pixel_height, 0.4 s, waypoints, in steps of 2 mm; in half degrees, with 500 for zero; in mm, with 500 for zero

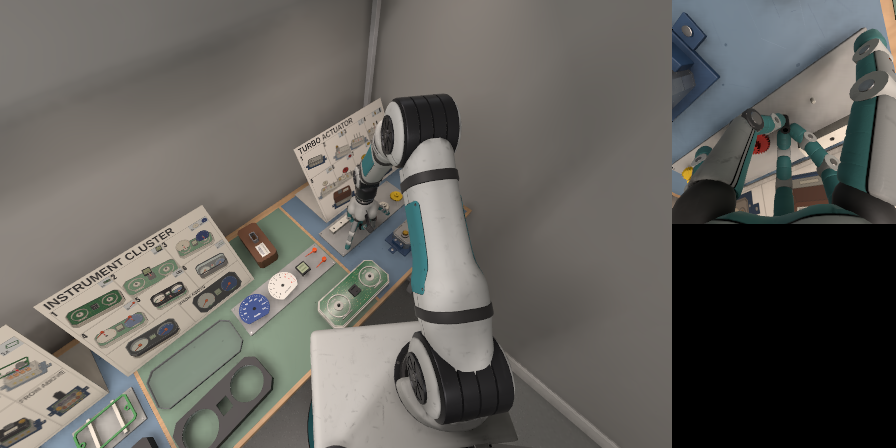R 92 876 594, 0 100 0, -69 0 72, 7, tips 0 -11 146, 103 -34 137, 7 10 146, -7 9 145, -104 -34 137. Camera 1763, 0 83 56, 100 0 0

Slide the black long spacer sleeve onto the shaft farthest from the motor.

R362218462500500500493t500505497i490503506m497494496r502497498l511503506
